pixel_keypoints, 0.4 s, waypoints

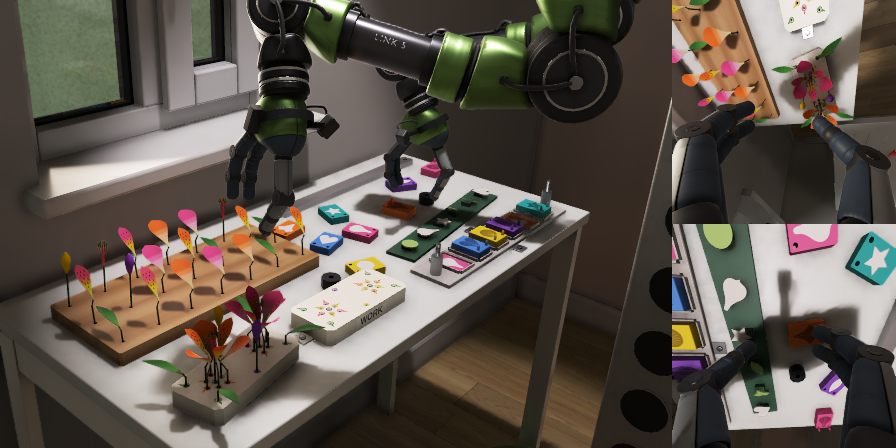R 149 -71 1416, -10 89 44, -83 -32 45, 62, tips 0 -40 145, 12 39 146, -12 39 146. L -103 -24 949, -31 84 45, 46 55 -70, 64, tips 0 41 146, 12 -40 147, -12 -40 147. Base. Camera 608, 4 -90 -43

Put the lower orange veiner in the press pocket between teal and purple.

R569347527584445524544429525t500500500i500501500m500501500 L444342500432500498405444501t500499500i500500500m500500500 B500500500
